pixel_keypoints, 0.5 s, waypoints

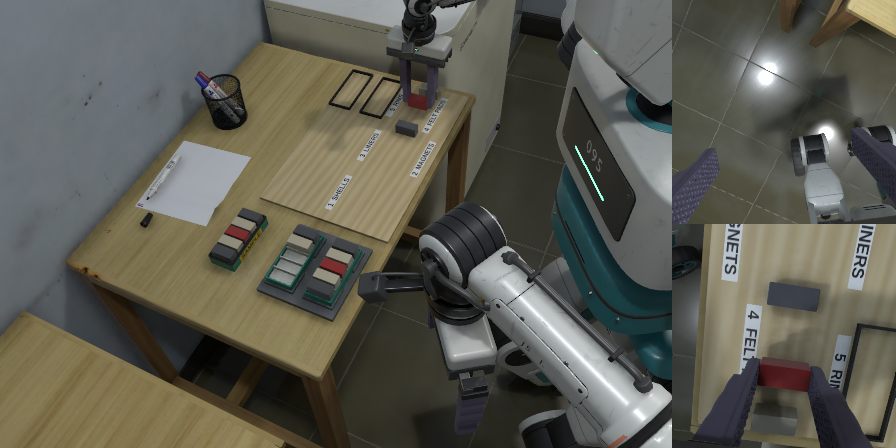R 186 -282 1452, 10 61 79, -88 -31 35, 46. L 139 176 782, 10 61 79, -13 -78 62, 128. Base. Camera 1036, -10 -61 -79

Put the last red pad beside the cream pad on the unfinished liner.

R553272439568344443543333443 L618643500 B500500500
